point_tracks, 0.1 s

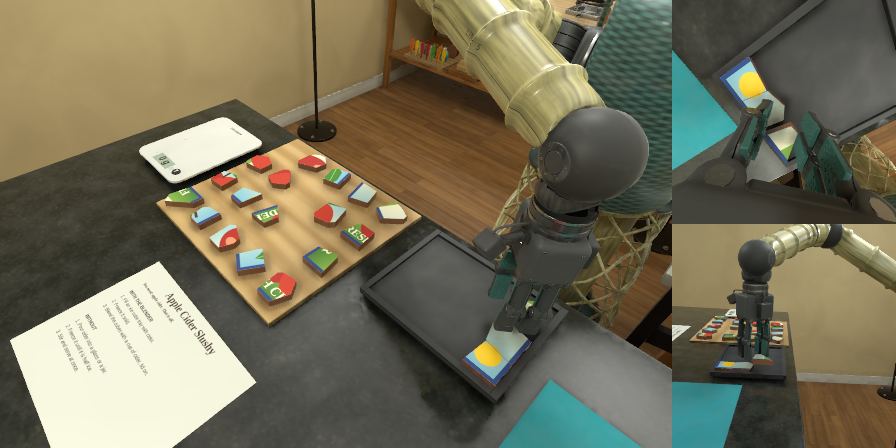R 233 105 540, -1 73 68, 12 -67 73, 40. Camera 505, 0 -73 -68
0: (546.3, 238.8, 0.458)
1: (517.8, 323.3, 0.518)
2: (508.8, 285.7, 0.562)

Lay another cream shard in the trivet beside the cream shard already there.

0: (547.8, 244.3, 0.460)
1: (520.2, 327.2, 0.520)
2: (511.3, 291.8, 0.561)
